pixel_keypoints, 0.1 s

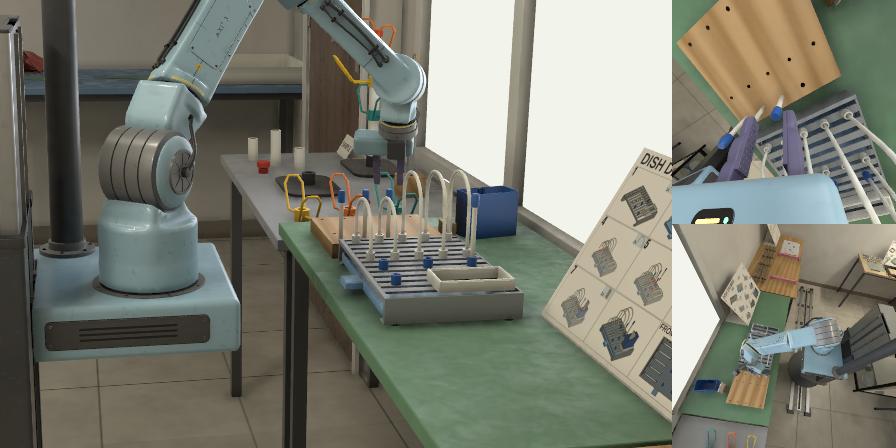R 111 -84 2037, 1 85 53, 99 5 -10, 30. Base. Camera 538, 2 -97 -25

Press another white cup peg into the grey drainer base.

R561342500546429500573430500 B500500500
